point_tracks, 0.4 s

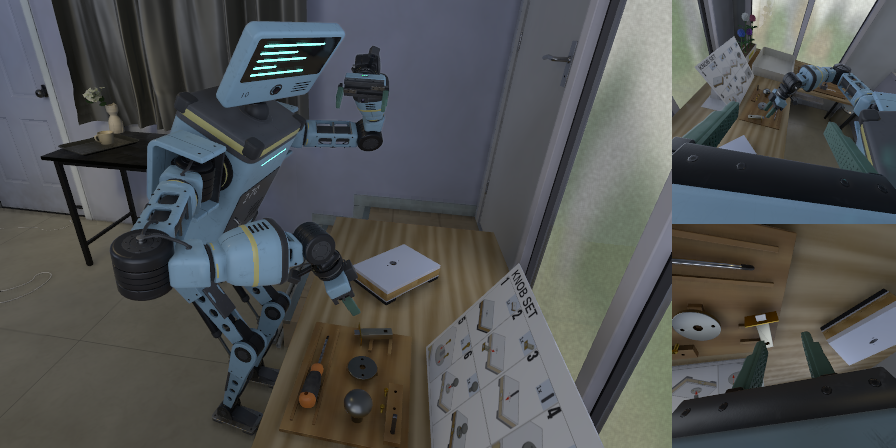R 37 183 915, 40 69 60, -21 -57 80, 44. L 66 -320 1043, -14 76 -64, -99 -11 9, 110. Base. Camera 692, 3 -88 -47
0: (330.1, 269.0, 0.843)
1: (354.2, 311.0, 0.890)
2: (347.7, 291.2, 0.941)
10: (364.1, 80.3, 1.120)
11: (335.8, 101.7, 1.049)
12: (384.1, 105.7, 1.037)
base: (0.000, 0.000, 0.000)

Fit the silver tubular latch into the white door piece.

0: (332.1, 275.6, 0.850)
1: (354.2, 321.9, 0.882)
2: (350.0, 302.9, 0.937)
